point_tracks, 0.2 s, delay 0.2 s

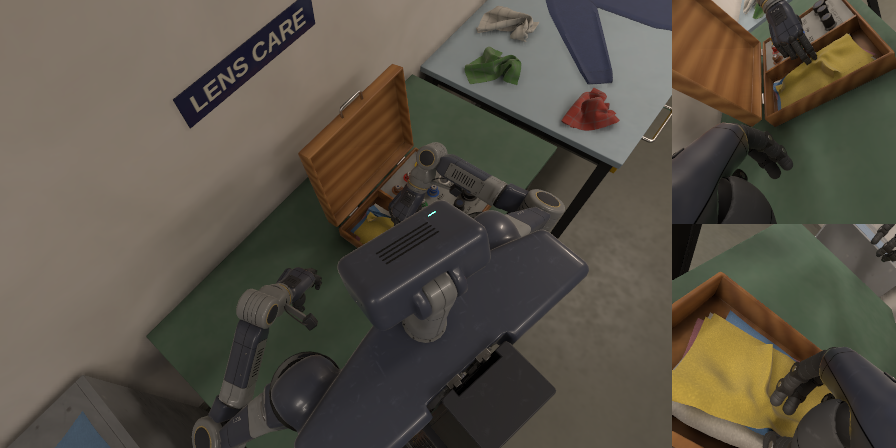R 213 3 1310, 11 47 87, -66 69 -29, 22, tips 15 28 124, 24 65 125, 7 65 125, -10 40 66, -21 39 60. L -71 184 1115, 11 47 87, -45 81 -38, 52, tips 15 -13 125, 24 -80 125, 6 -80 125, -10 -40 66, -21 -39 59. Base. Camera 1224, -11 -47 -87
0: (408.0, 203.5, 1.205)
1: (410.9, 219.2, 1.316)
2: (402.1, 229.0, 1.304)
3: (0.015, 0.028, 0.124)
4: (0.024, 0.065, 0.125)
5: (0.007, 0.065, 0.125)
6: (-0.010, 0.040, 0.066)
7: (-0.021, 0.039, 0.060)
10: (298.2, 278.1, 1.010)
11: (300.4, 307.8, 1.101)
12: (313.7, 283.2, 1.128)
13: (0.015, -0.013, 0.125)
14: (0.024, -0.080, 0.125)
15: (0.006, -0.080, 0.125)
16: (-0.010, -0.040, 0.066)
17: (-0.021, -0.039, 0.059)
base: (0.000, 0.000, 0.000)

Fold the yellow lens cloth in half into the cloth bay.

0: (404.0, 198.1, 1.188)
1: (407.2, 214.4, 1.299)
2: (398.4, 224.4, 1.287)
4: (0.024, 0.066, 0.125)
5: (0.007, 0.066, 0.125)
10: (298.2, 278.2, 1.010)
11: (300.3, 307.9, 1.101)
12: (313.7, 283.1, 1.128)
13: (0.015, -0.014, 0.124)
16: (-0.010, -0.041, 0.066)
17: (-0.022, -0.039, 0.060)
